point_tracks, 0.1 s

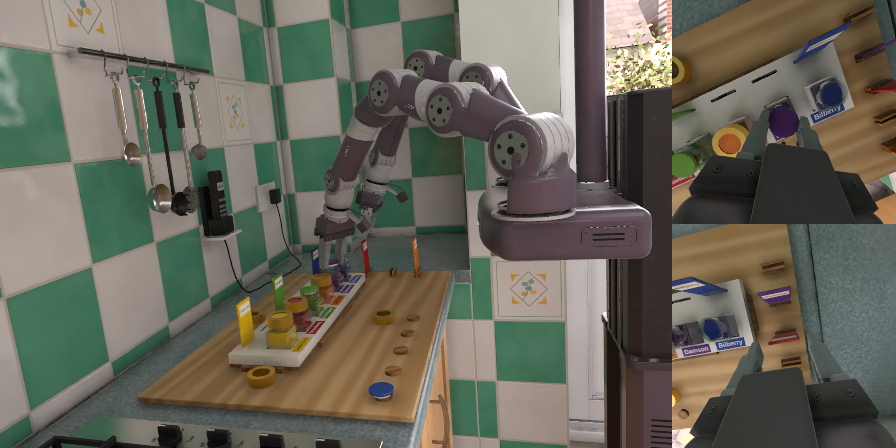R 86 22 1497, -20 94 27, 29 -20 93, 65. L -11 94 1310, -10 90 41, 78 -19 60, 41. Base. Camera 443, -10 -98 -18
0: (373.1, 191.6, 1.465)
1: (360.6, 233.6, 1.457)
2: (367.4, 227.3, 1.537)
10: (335.3, 217.0, 1.260)
11: (339.6, 256.3, 1.328)
12: (321.3, 261.7, 1.292)
base: (0.000, 0.000, 0.000)

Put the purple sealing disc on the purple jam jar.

0: (371.7, 193.9, 1.467)
1: (359.9, 236.0, 1.460)
2: (366.8, 229.6, 1.539)
10: (335.1, 218.4, 1.262)
11: (333.8, 259.5, 1.317)
12: (327.3, 261.4, 1.304)
